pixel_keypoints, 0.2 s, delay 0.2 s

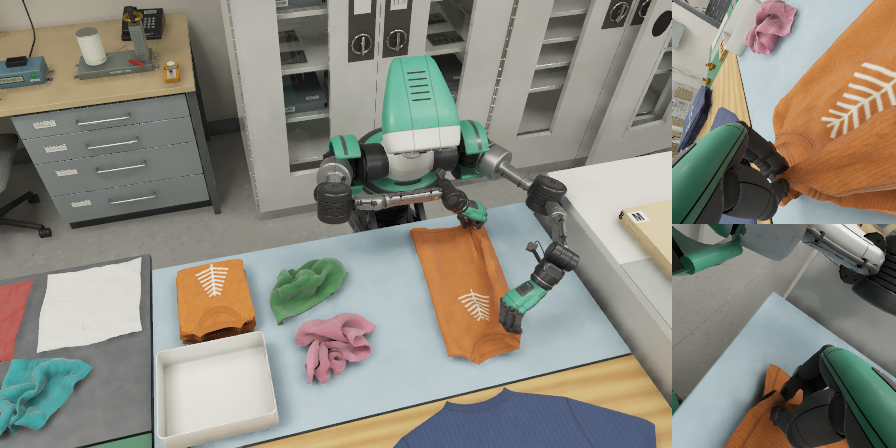R 413 4 1729, 0 64 77, 97 -18 15, 0, tips 16 41 122, 17 56 124, 7 45 63, -10 43 56, -22 42 51. L 464 261 1439, 8 87 48, 97 -18 17, 0, tips 10 -49 120, 18 -58 125, 2 -58 126, -12 -51 121, -28 -53 109. Base. Camera 2077, -1 -70 -71

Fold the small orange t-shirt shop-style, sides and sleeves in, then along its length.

R637456492627495492632493492t504532482i506469482m500500500r500500500l500500500 L679591500t510474485i502520491m502512494r500499500l500500500
